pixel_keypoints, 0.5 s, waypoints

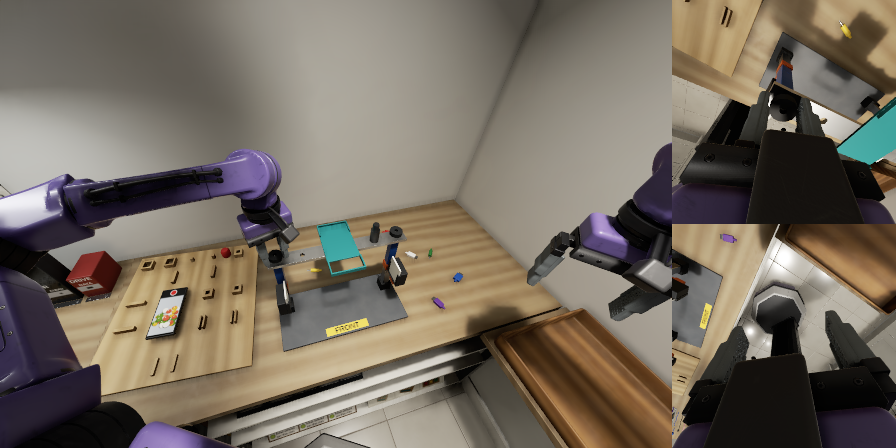R 363 102 368, 0 72 69, 84 38 -40, 94. L -139 69 546, 0 73 69, 85 -36 39, 35. Base. Camera 684, 0 -73 -69

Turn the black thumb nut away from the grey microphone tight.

R805517500 L428484500442543485434546516 B500500500
